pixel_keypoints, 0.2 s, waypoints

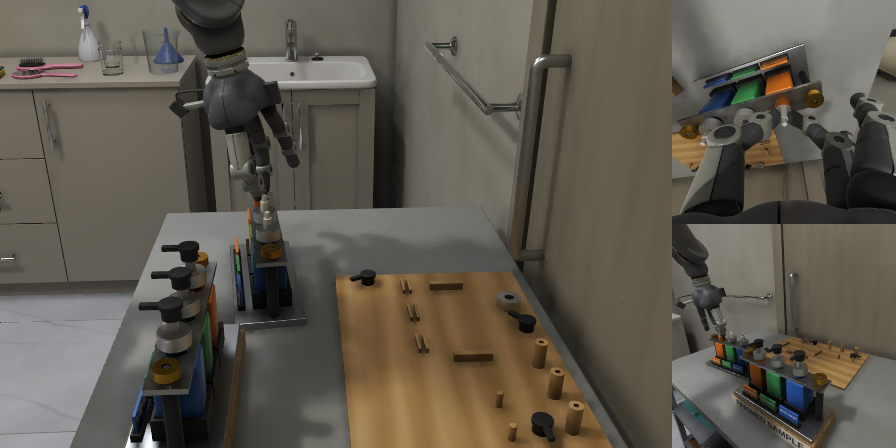R -118 -64 1073, 20 88 44, 17 -47 87, 6, tips 0 -16 175, 30 95 176, 0 14 177, -30 95 176. Camera 537, 0 -91 -42

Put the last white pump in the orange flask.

R403327500421443498426431502t500497500i500500500m500502500r500500500
